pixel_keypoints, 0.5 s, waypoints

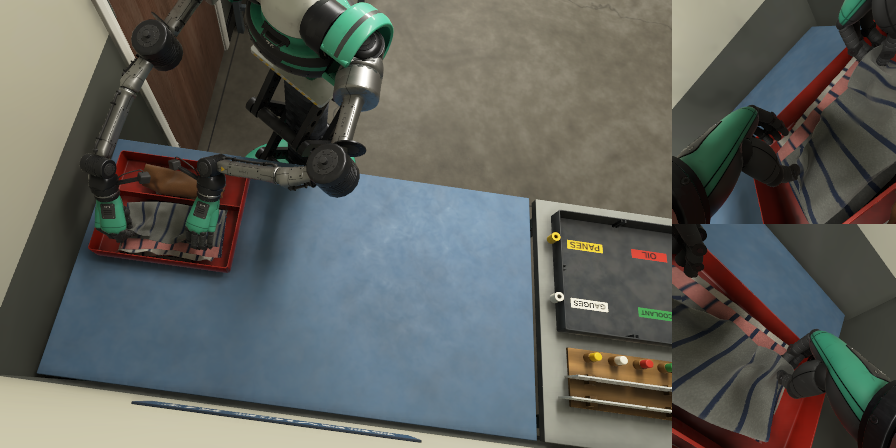R -569 12 1253, -7 26 96, 2 97 -26, 0, tips 14 45 121, 21 54 125, 4 56 124, -12 51 122, -28 53 109. L -368 24 1247, -9 44 90, 32 -84 44, 48, tips 15 -15 125, 21 -78 126, 4 -78 125, -13 -78 122, -27 -81 110. Base. Camera 2083, 7 -36 -93

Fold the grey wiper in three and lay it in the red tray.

R277487500t503511495i499491496m500498499l500500500 L358486507370501505363524512t500492500i500509500m500508500r500508500l500506500 B500500500
